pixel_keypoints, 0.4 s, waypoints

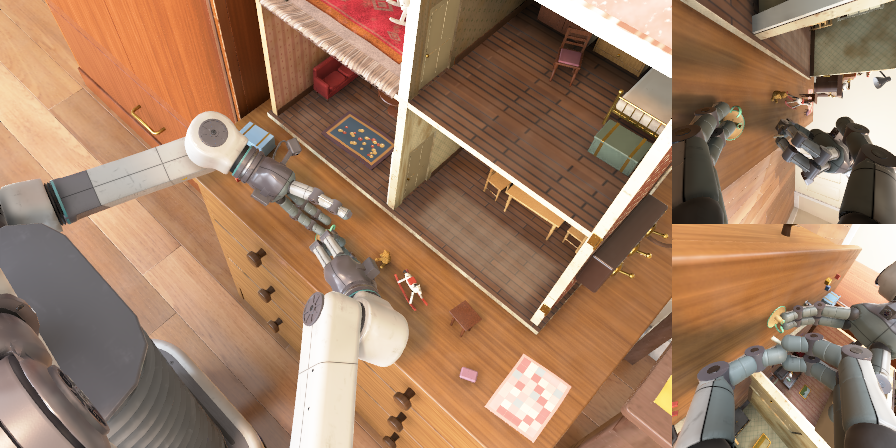R 2 36 1023, -21 -48 85, -68 -56 -48, 0, tips 0 -6 129, 12 6 130, -12 5 130. L -9 -9 1022, 83 54 17, 28 -14 -95, 117, tips 0 68 145, 12 -67 147, -12 -64 147. Camera 948, -1 -51 -86

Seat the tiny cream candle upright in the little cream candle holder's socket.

R509564527497508522488501522t500502499i500498500m500500500 L434432501505481498483499503t500500500i500500500m500494499
